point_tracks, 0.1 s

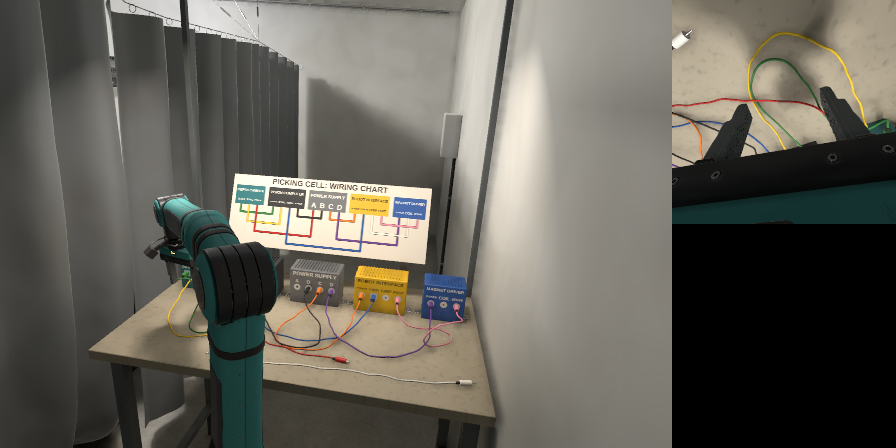R -437 169 1251, 1 91 41, -91 -16 38, 74. Base. Camera 721, 3 -95 -31
0: (177.9, 244.2, 1.202)
1: (197.1, 284.8, 1.233)
2: (171.8, 277.8, 1.268)
base: (0.000, 0.000, 0.000)

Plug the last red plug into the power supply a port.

0: (194.1, 251.3, 1.179)
1: (213.3, 292.9, 1.204)
2: (192.0, 283.3, 1.256)
